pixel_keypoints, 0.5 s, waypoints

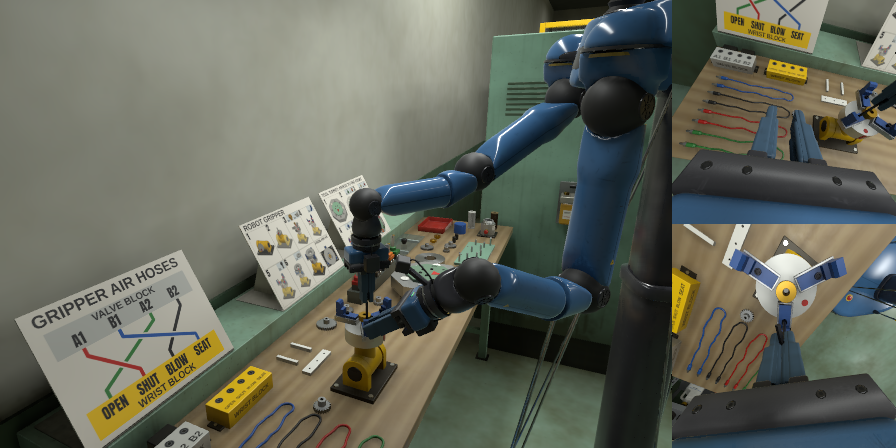R 72 170 1074, 2 96 29, 96 -10 26, 4. L 74 198 868, -73 46 51, 43 -27 86, 20. Base. Camera 1542, -3 -96 -29

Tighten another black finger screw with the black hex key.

R530535499527604509532608491 L589617500 B500500500
